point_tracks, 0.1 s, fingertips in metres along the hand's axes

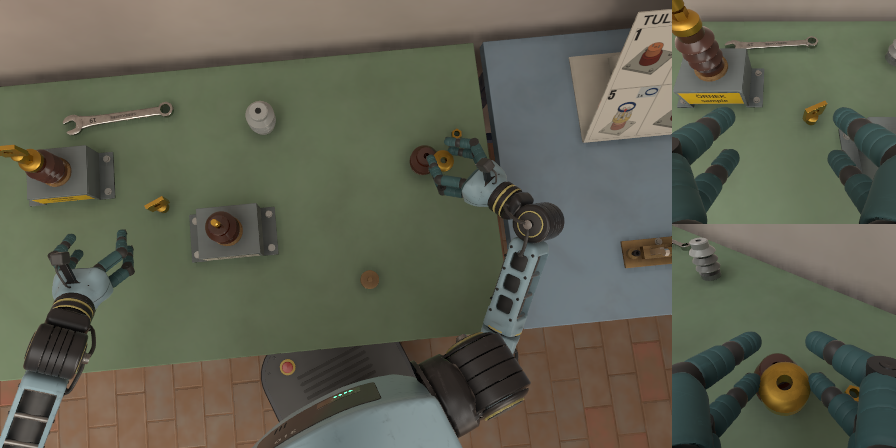R 205 -128 1045, -63 -57 53, 71 -70 9, 31, tips 19 -24 131, 19 23 131, -19 27 132, -19 -26 132. L -408 38 941, -6 -64 76, 100 -8 1, 70, tips 19 43 131, 19 -43 131, -19 -44 131, -19 44 131. Base. Camera 1127, 0 -13 -99
0: (491.3, 189.5, 0.981)
1: (433.1, 165.0, 1.042)
2: (451.5, 146.6, 1.047)
3 thumb: (0.019, -0.024, 0.131)
4 index: (0.019, 0.023, 0.131)
5 middle: (-0.019, 0.027, 0.132)
6 ring: (-0.019, -0.026, 0.132)
10: (77.2, 297.4, 0.850)
11: (124.5, 243.3, 0.942)
12: (72.0, 247.4, 0.941)
13 thumb: (0.019, 0.043, 0.131)
14 index: (0.019, -0.043, 0.131)
15 middle: (-0.019, -0.044, 0.131)
16 ring: (-0.019, 0.044, 0.131)
base: (0.000, 0.000, 0.000)

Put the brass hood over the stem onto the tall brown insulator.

0: (466.1, 185.2, 0.948)
1: (403.4, 167.0, 1.006)
2: (419.9, 145.6, 1.011)
4 index: (0.019, 0.024, 0.131)
5 middle: (-0.019, 0.015, 0.128)
6 ring: (-0.019, -0.016, 0.129)
10: (77.3, 297.7, 0.850)
11: (124.5, 243.5, 0.942)
12: (72.1, 247.6, 0.941)
15 middle: (-0.019, -0.043, 0.131)
16 ring: (-0.019, 0.043, 0.131)
